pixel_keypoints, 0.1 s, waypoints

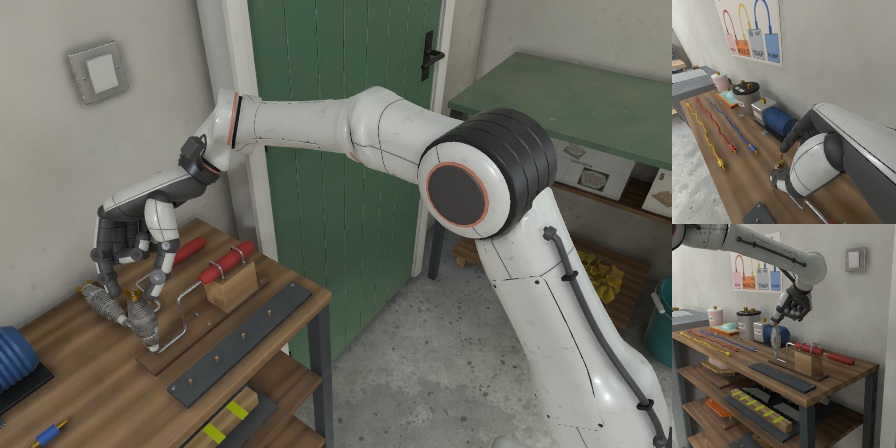R -303 94 740, -8 100 2, -99 -8 13, 20, tips 21 37 176, 22 95 178, 10 62 95, -14 59 85, -31 57 77. Camera 696, -2 -78 -62

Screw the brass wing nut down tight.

R303473500313594499282589501t500495500i500506500m500500502r500501504l501499506
